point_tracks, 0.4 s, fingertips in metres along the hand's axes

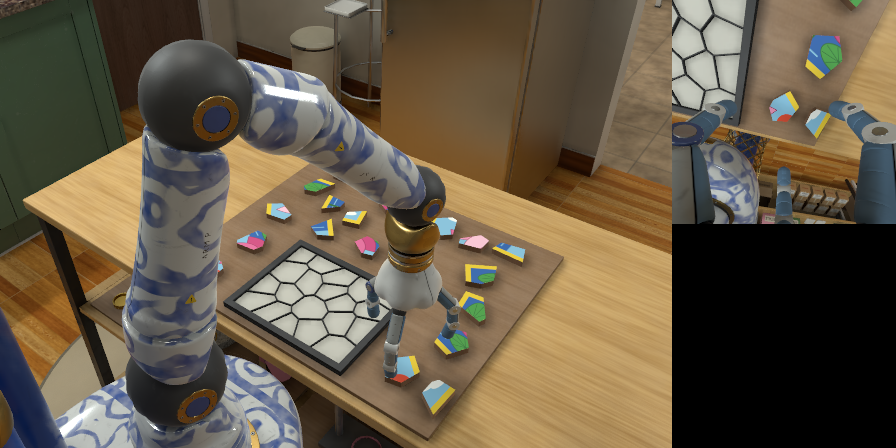R 99 162 962, 1 78 62, 63 48 -61, 113, tips 0 -66 147, 55 32 147, -55 32 147. Base. Camera 828, -2 -78 -62
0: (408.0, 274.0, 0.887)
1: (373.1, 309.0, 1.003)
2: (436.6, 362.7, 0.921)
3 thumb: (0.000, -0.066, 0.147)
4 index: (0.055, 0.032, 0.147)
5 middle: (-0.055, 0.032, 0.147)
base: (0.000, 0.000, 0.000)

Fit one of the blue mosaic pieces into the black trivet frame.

0: (407.6, 279.8, 0.897)
1: (379.9, 319.8, 1.004)
2: (428.4, 360.9, 0.940)
3 thumb: (0.000, -0.055, 0.147)
4 index: (0.039, 0.022, 0.147)
5 middle: (-0.039, 0.022, 0.147)
